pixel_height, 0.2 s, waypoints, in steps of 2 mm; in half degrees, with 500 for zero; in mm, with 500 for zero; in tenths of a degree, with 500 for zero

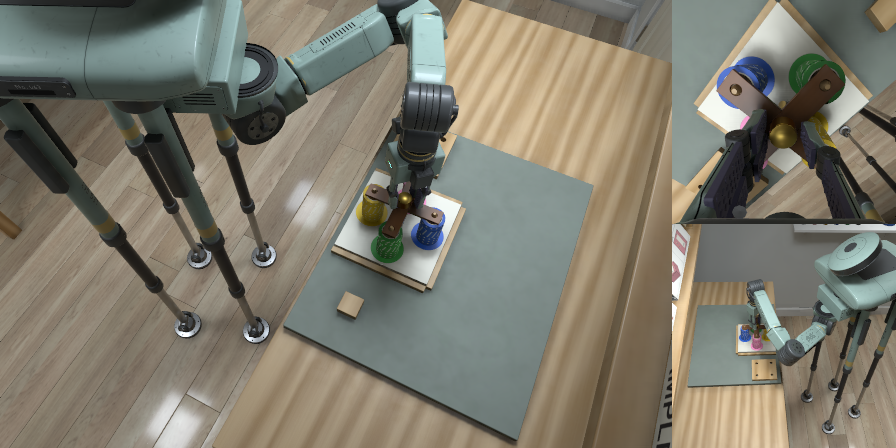R 129 815 502, -1 100 -1, -96 -1 -28, 35. Base. Camera 1819, 0 88 48, 100 0 0

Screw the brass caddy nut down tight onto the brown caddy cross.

R404196502501477500500 B500500500
